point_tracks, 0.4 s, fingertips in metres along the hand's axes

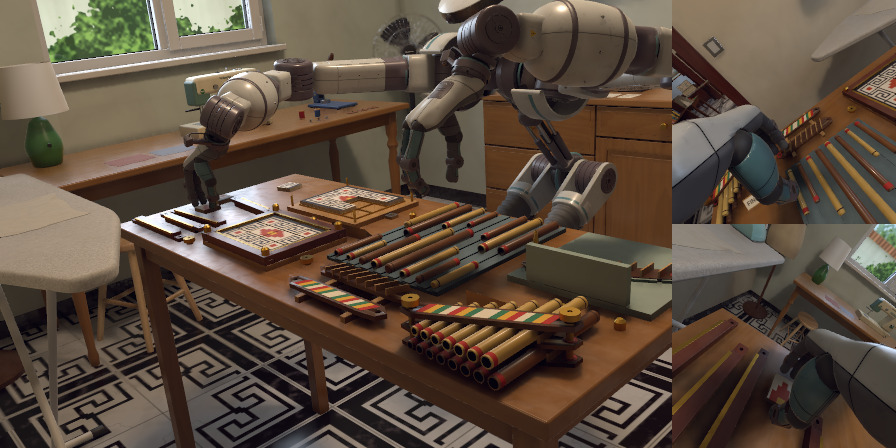R -340 -59 1716, 10 95 30, -65 -17 74, 57, tips 21 19 153, 30 97 155, 5 97 155. L 168 -80 1124, 10 95 31, 82 -25 51, 58, tips 22 -19 153, 30 -97 155, 6 -97 155. Base. Camera 1265, -10 -95 -31
0: (196.4, 155.2, 1.679)
1: (211.6, 202.6, 1.687)
2: (196.7, 198.2, 1.745)
3 thumb: (0.021, 0.019, 0.153)
4 index: (0.030, 0.097, 0.155)
5 middle: (0.005, 0.097, 0.155)
10: (429.6, 105.3, 1.087)
11: (450.2, 171.1, 1.144)
12: (416.1, 181.0, 1.104)
13 thumb: (0.022, -0.019, 0.153)
14 index: (0.030, -0.097, 0.155)
15 middle: (0.006, -0.097, 0.155)
base: (0.000, 0.000, 0.000)

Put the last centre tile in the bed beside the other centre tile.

0: (197.0, 157.9, 1.682)
1: (212.1, 205.2, 1.689)
2: (197.1, 200.8, 1.747)
5 middle: (0.006, 0.097, 0.155)
10: (429.7, 105.2, 1.087)
11: (450.3, 171.0, 1.144)
12: (416.3, 180.8, 1.104)
13 thumb: (0.021, -0.019, 0.153)
